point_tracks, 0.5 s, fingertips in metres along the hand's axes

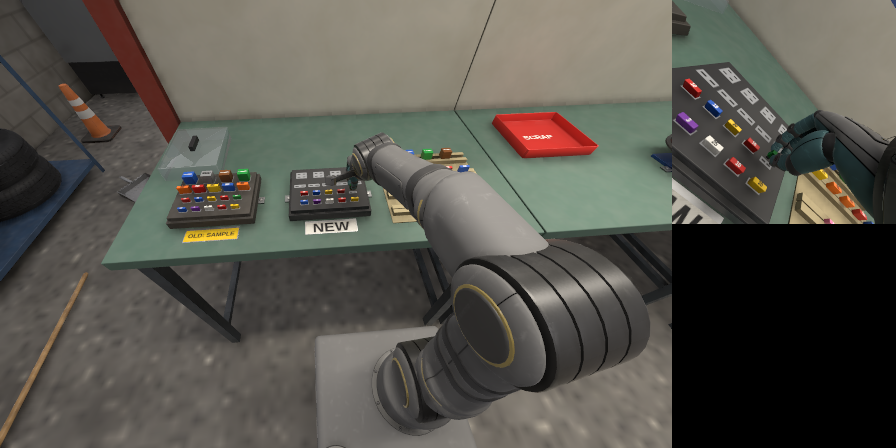R 44 -102 644, 0 54 84, -8 -84 54, 1, tips 13 33 105, 20 47 105, 5 47 105. Base. Camera 505, 0 -62 -78
0: (355.6, 145.9, 0.543)
1: (352.7, 186.3, 0.638)
2: (351.7, 180.2, 0.650)
3 thumb: (0.013, 0.033, 0.105)
4 index: (0.020, 0.047, 0.105)
5 middle: (0.005, 0.047, 0.105)
base: (0.000, 0.000, 0.000)

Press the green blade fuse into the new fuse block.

0: (355.5, 151.0, 0.549)
1: (353.0, 189.8, 0.646)
2: (351.8, 183.9, 0.656)
3 thumb: (0.014, 0.049, 0.098)
4 index: (0.018, 0.040, 0.102)
5 middle: (0.005, 0.040, 0.102)
